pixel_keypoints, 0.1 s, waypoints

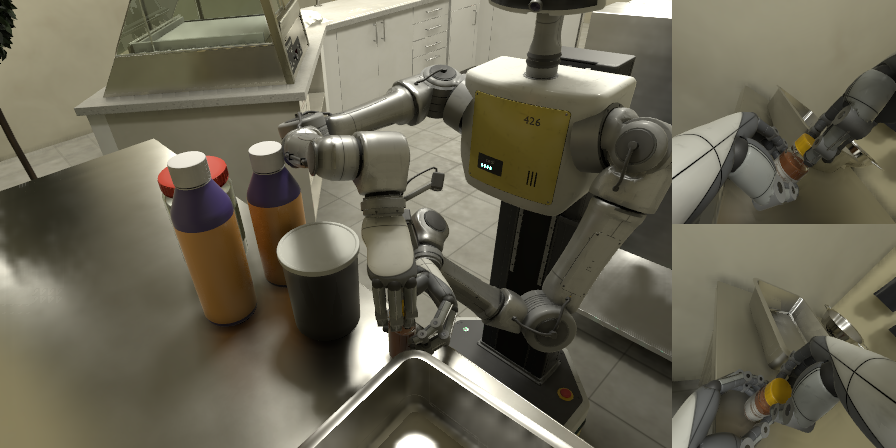R 97 131 690, 9 82 57, -1 57 -82, 30, tips 15 27 134, 25 74 135, 6 72 135, -11 68 131. L 108 174 722, -66 65 -39, -70 -35 62, 35, tips 14 -24 134, 25 -75 135, 7 -76 135, -11 -75 131. Camera 610, -9 -82 -57

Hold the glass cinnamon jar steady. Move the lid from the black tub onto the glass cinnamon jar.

R562537503567617491557640516t502531489i498481494m500490496r500500500 L609584501556653497576673509t503467489i498519495m499511497r500505499
